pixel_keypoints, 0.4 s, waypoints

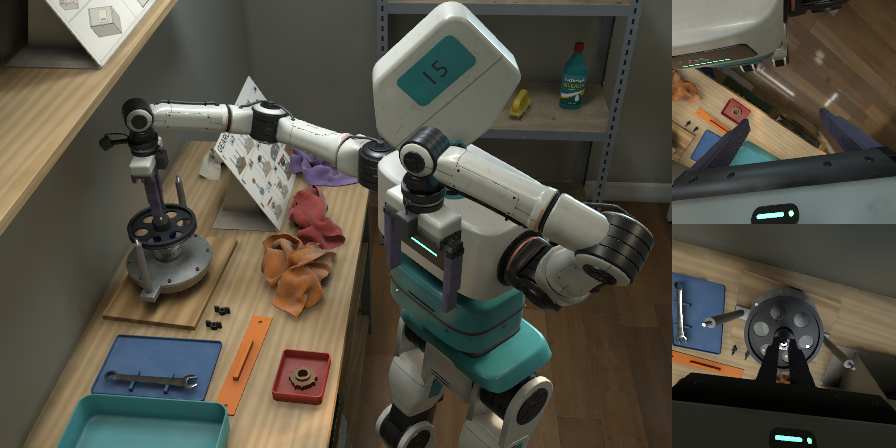R -431 -38 1891, 4 79 61, 4 -61 79, 16. L 143 97 1319, 4 79 61, 60 47 -65, 128. Base. Camera 1330, -4 -79 -61

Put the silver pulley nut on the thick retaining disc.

R314421504322487505325476502 L585501500 B500500500
